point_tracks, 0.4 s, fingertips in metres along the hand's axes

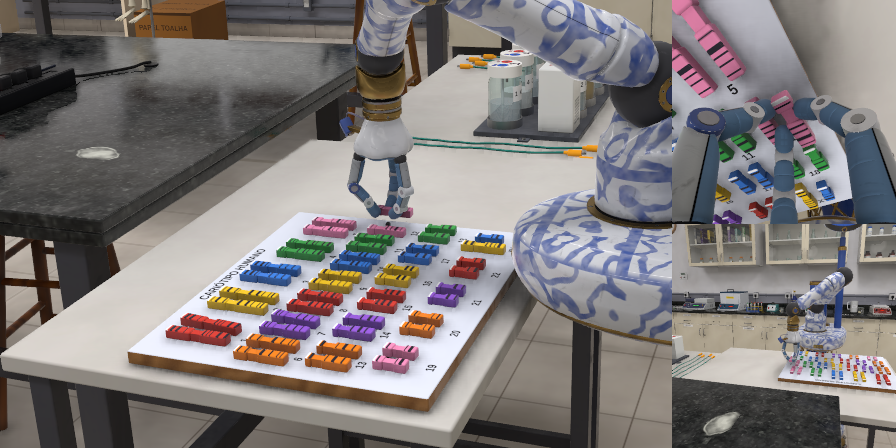R 79 -25 1751, 6 93 37, 99 -10 10, 18, tips 0 -17 146, 16 9 146, -15 9 145. Base. Camera 1506, -5 -93 -35
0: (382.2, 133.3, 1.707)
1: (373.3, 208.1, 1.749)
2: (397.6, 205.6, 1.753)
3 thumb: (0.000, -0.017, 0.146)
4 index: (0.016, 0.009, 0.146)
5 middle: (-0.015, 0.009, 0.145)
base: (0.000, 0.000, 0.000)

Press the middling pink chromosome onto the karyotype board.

0: (382.3, 141.4, 1.711)
1: (378.1, 215.3, 1.754)
2: (393.1, 213.8, 1.756)
3 thumb: (0.000, -0.015, 0.145)
4 index: (0.012, 0.007, 0.145)
5 middle: (-0.013, 0.007, 0.144)
